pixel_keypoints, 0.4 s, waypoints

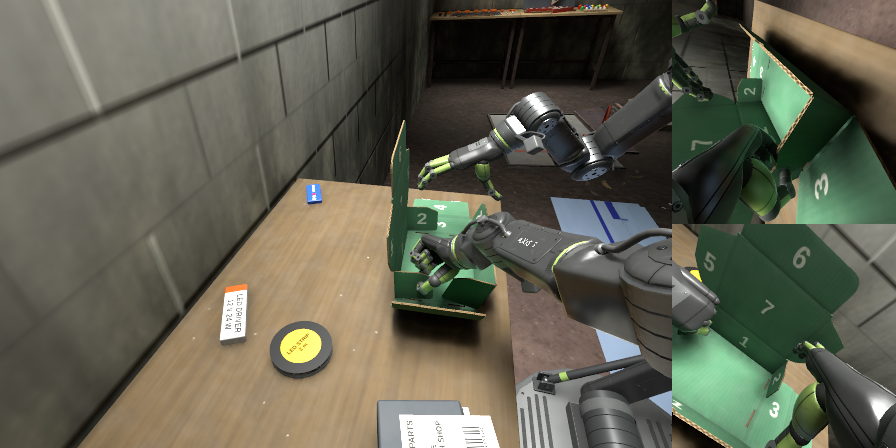R 272 -62 841, -6 82 57, -98 -16 12, 96, tips 15 -36 106, 21 130 107, 4 131 108, -12 131 104, -30 123 86. L 154 118 729, -60 67 43, -17 42 -89, 0, tips 18 -35 107, 20 -49 106, 6 -46 63, -10 -43 56, -22 -42 51. Base. Camera 1356, -6 -82 -56

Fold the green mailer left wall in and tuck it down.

R631410530644486526593475529t500500500i500500500m500500500r500500500l500502498 L623533503578597499578587506t503474480i505520484m500501500r500500500l500500500 B500500500
